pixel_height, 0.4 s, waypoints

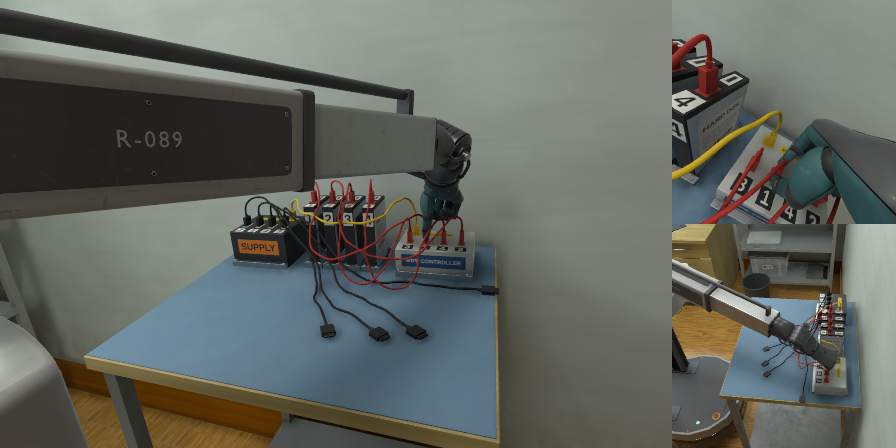R 169 299 804, -19 98 5, 39 3 92, 0, tips 15 36 122, 16 61 122, 7 33 70, -8 29 64, -17 31 57. Base. Camera 386, -3 31 95, 100 9 0

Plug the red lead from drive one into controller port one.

R427234079497500501500t508546467i511452470m500500502r500500499l501500502 B500500500
